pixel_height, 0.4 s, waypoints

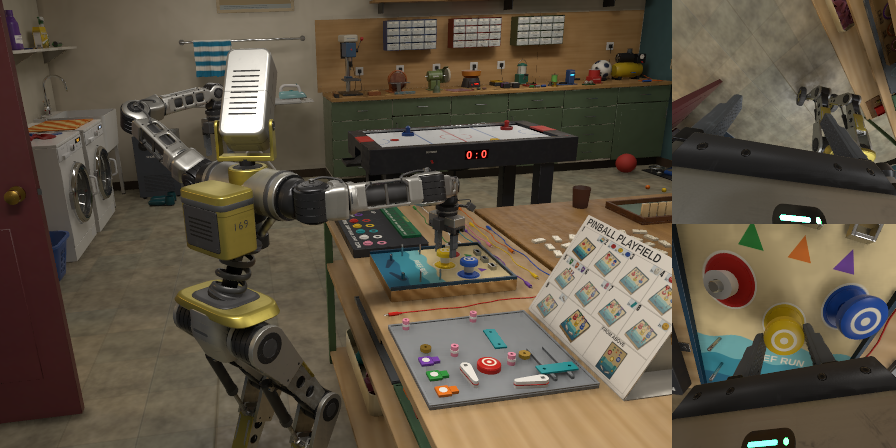R 320 660 1672, 0 100 0, 56 0 -83, 52. L -414 389 1955, 0 100 0, 76 0 -66, 110. Base. Camera 748, -1 32 95, 100 3 0

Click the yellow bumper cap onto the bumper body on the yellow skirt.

R445249090500500500516 L219153359 B500500500
